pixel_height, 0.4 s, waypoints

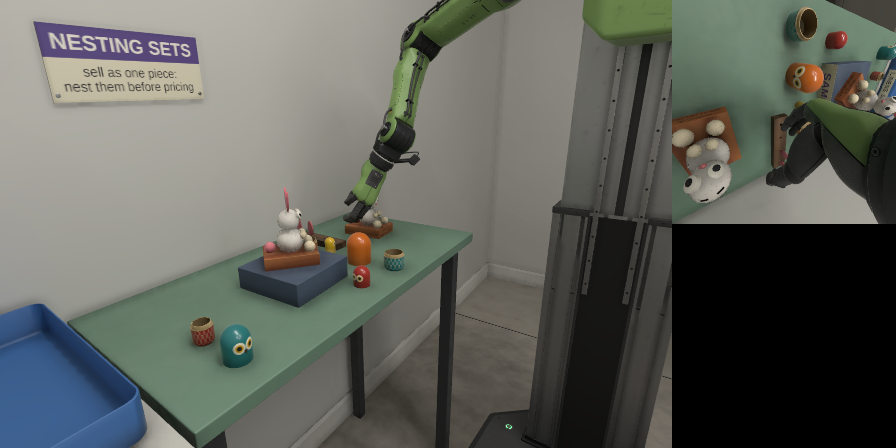R 35 266 1032, -49 55 68, -27 64 -72, 71, tips 15 6 125, 24 92 126, 6 92 125, -10 40 66. Base. Camera 376, -1 29 96, 100 5 0

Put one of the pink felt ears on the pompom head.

R322207101452531504465t499518500i500482500m500480500r500500499
